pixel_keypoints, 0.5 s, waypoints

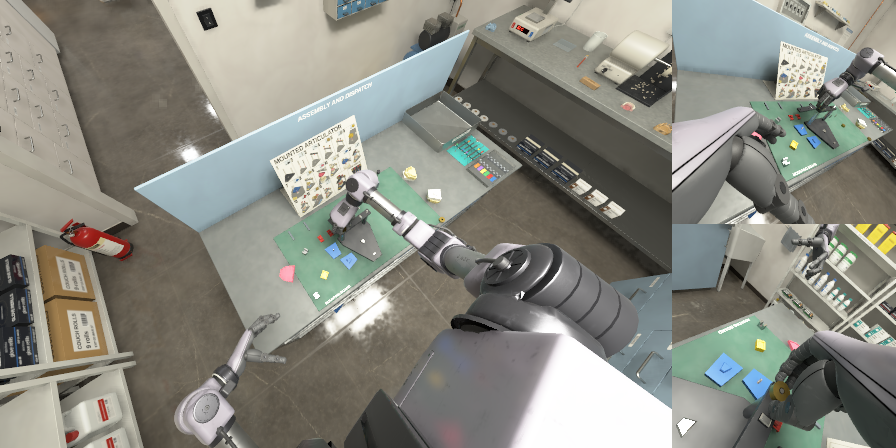R 30 18 888, -3 43 90, -69 64 -33, 23, tips 15 27 124, 22 65 125, 5 65 125, -11 40 66, -27 38 59. L -165 325 641, 82 8 57, 32 76 -57, 96, tips 15 12 123, 26 -105 124, 5 -106 125, -16 -106 122, -40 -102 103. Base. Head -48 66. Camera 962, 0 -41 -91

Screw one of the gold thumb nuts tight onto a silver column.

R508484500509502497505509504t502526491i499487496m500485495r500500495l500500496 L397683500446701500439638500i500500500m500500500 B500500500
